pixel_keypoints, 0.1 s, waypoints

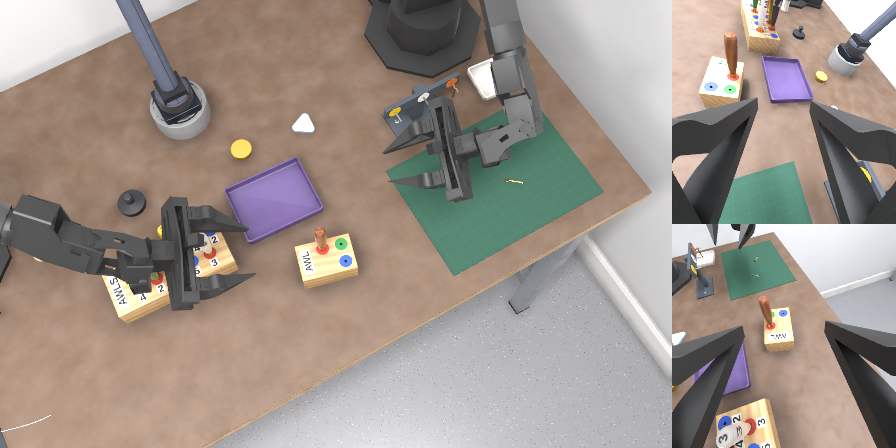R -131 41 1013, 85 3 53, 18 92 -35, 66. L 88 -88 1089, -84 22 49, -18 -97 13, 43. Camera 1142, -4 -36 -93

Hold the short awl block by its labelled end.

R332545506408502507417587509 L624403499547397502553462500
